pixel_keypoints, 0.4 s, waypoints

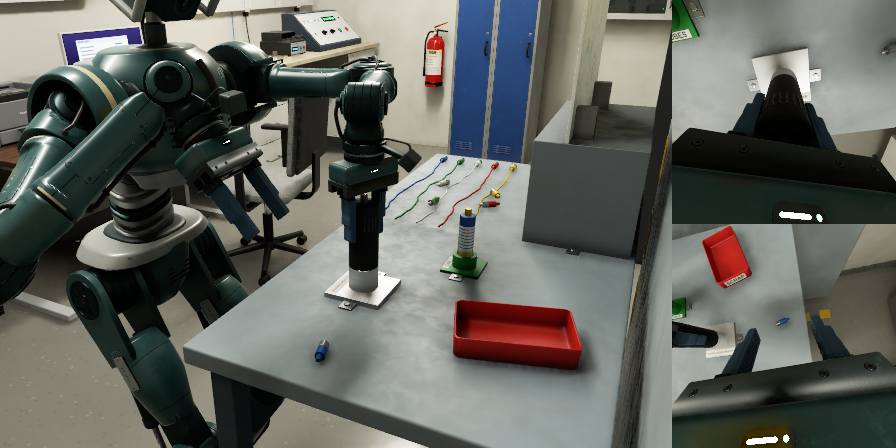R -94 -7 769, 59 81 4, -42 35 -84, 67. L 46 9 971, 1 93 38, -77 25 -59, 49. Base. Camera 494, -1 -92 -38

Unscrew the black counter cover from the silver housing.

R373380500 L528401499527516494527496505 B500500500
